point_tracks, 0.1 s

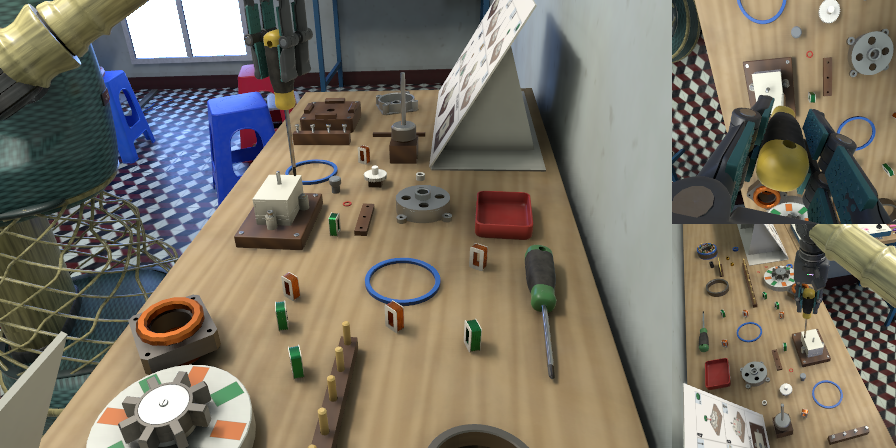R -71 -212 724, 8 86 50, 83 22 -51, 30. Camera 423, -8 -86 -51
0: (267.8, -40.2, 0.664)
1: (265.8, 59.4, 0.737)
2: (296.0, 62.1, 0.711)

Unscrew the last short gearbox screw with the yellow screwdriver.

0: (273.1, -40.6, 0.669)
1: (277.7, 57.1, 0.745)
2: (293.0, 62.2, 0.715)
